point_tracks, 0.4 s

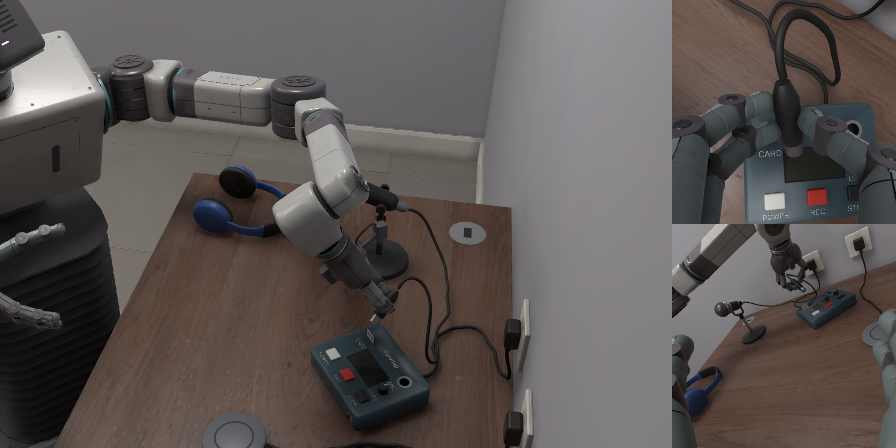R -419 75 1271, 98 -2 18, 11 88 -47, 126, tips 0 -75 146, 12 74 147, -12 74 147. L 76 123 1397, 52 57 63, 37 52 -77, 12, tips 0 18 144, 12 -14 145, -12 -9 146. Camera 1088, 3 -79 -61
0: (-34.8, 276.3, 1.249)
1: (53.7, 230.2, 1.305)
2: (49.0, 319.8, 1.237)
3: (0.000, -0.075, 0.146)
4: (0.012, 0.074, 0.147)
5: (-0.012, 0.074, 0.147)
10: (343.8, 258.2, 1.321)
11: (386.0, 304.3, 1.384)
12: (377.9, 292.7, 1.409)
13: (0.000, 0.018, 0.144)
14: (0.012, -0.014, 0.145)
15: (-0.012, -0.009, 0.146)

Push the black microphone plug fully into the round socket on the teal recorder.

0: (-35.0, 276.5, 1.249)
1: (53.5, 230.2, 1.305)
2: (48.8, 319.9, 1.237)
10: (335.8, 310.9, 1.285)
11: (397.0, 335.6, 1.343)
12: (393.3, 326.2, 1.358)
13: (0.000, -0.013, 0.127)
14: (0.012, 0.009, 0.134)
15: (-0.012, 0.017, 0.131)
